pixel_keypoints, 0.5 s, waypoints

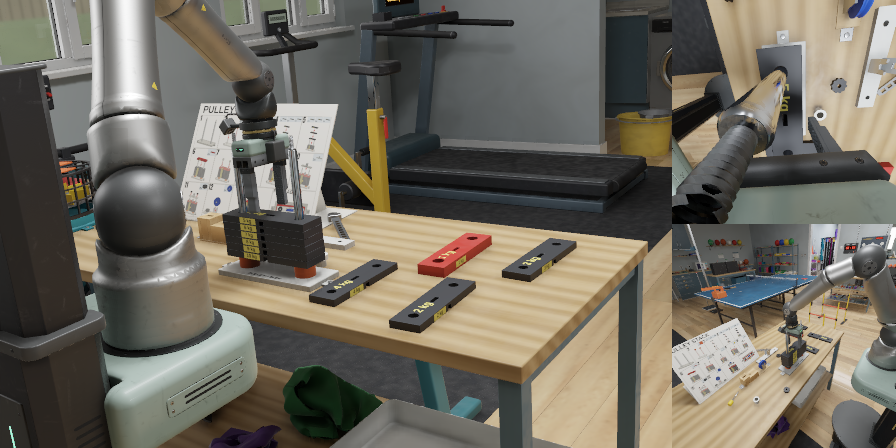R -126 -41 1476, 11 97 20, 60 -22 77, 68. Base. Camera 1294, -9 -95 -28

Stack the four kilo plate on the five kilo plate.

R419242471411347471443338472
